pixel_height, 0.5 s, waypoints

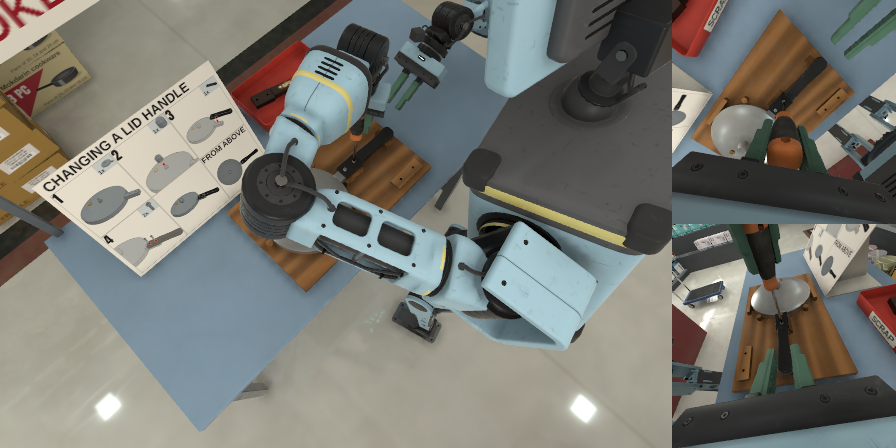R 135 824 618, -57 54 -62, -73 0 68, 20. L 41 761 512, 0 100 -1, 96 0 -27, 33. Base. Camera 952, 0 94 35, 100 0 0

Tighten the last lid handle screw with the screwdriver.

R394100127 L357124187501635498468 B500500500
